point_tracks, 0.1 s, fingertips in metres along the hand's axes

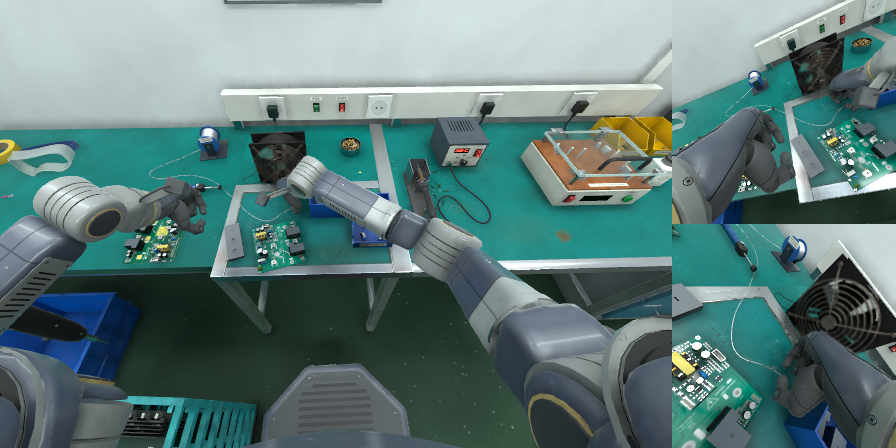R -129 -50 768, 0 58 81, -51 -70 50, 4, tips 17 33 107, 18 61 108, 7 43 72, -10 40 66, -22 39 59. L -287 -8 573, 25 51 82, 22 80 -57, 6, tips 17 -32 106, 18 -63 108, 7 -44 74, -10 -40 66, -21 -39 60. Base. Head -2 54. Camera 605, 0 -58 -81
0: (284.7, 176.2, 0.670)
1: (292.9, 208.6, 0.762)
2: (289.4, 203.1, 0.774)
3 thumb: (0.017, 0.033, 0.107)
4 index: (0.018, 0.061, 0.108)
5 middle: (0.007, 0.043, 0.072)
6 ring: (-0.010, 0.040, 0.066)
7 little: (-0.022, 0.039, 0.059)
10: (160.2, 184.7, 0.474)
11: (203.5, 224.3, 0.565)
12: (204.3, 214.8, 0.580)
13 thumb: (0.017, -0.032, 0.106)
14 index: (0.018, -0.063, 0.108)
15 middle: (0.007, -0.044, 0.074)
16 ring: (-0.010, -0.040, 0.066)
17 little: (-0.021, -0.039, 0.060)
base: (0.000, 0.000, 0.000)
head: (-0.040, 0.948)

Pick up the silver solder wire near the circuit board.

0: (284.5, 176.1, 0.670)
1: (292.8, 208.5, 0.761)
2: (289.3, 203.1, 0.773)
5 middle: (0.007, 0.043, 0.075)
6 ring: (-0.010, 0.041, 0.066)
7 little: (-0.021, 0.039, 0.060)
10: (160.2, 184.8, 0.474)
11: (203.5, 224.3, 0.565)
12: (204.3, 214.8, 0.580)
15 middle: (0.007, -0.044, 0.073)
17 little: (-0.022, -0.039, 0.060)
